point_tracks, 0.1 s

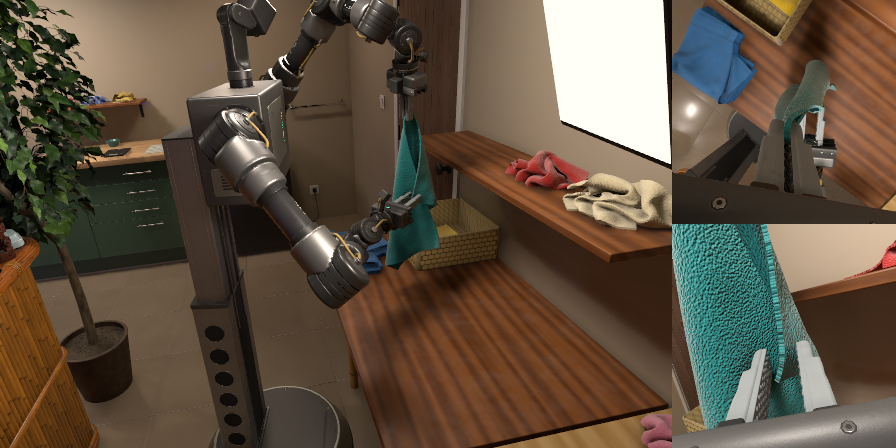R 224 -76 1268, 70 -48 52, 68 25 -69, 23. L 198 -300 1204, 14 78 61, 55 46 -70, 3. Base. Camera 822, -6 -92 -40
0: (385.5, 216.5, 1.205)
1: (406.2, 195.3, 1.282)
2: (418.2, 198.5, 1.253)
10: (405.0, 70.9, 1.130)
11: (409.5, 115.3, 1.195)
12: (404.0, 113.0, 1.212)
base: (0.000, 0.000, 0.000)

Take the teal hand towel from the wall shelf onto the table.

0: (386.8, 216.8, 1.207)
1: (406.7, 195.5, 1.286)
2: (420.1, 199.0, 1.253)
10: (404.9, 70.8, 1.130)
11: (409.2, 115.1, 1.196)
12: (404.1, 112.9, 1.211)
